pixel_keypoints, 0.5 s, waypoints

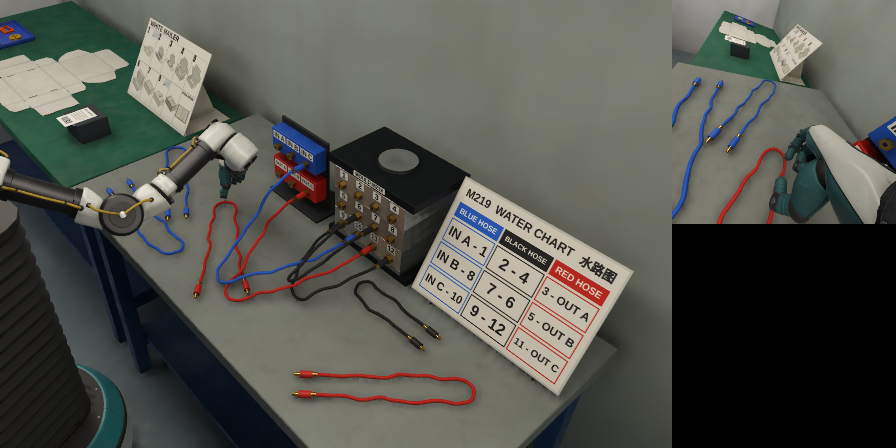R -308 -89 1755, -24 77 59, -14 -63 77, 14, tips 17 27 107, 17 67 107, 6 43 74, -10 40 66, -21 39 60. Base. Camera 2010, 1 -77 -64

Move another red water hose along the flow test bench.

R393395500387457498387443501t501499500i500500500m500500500r500500500l500500500 B585562473
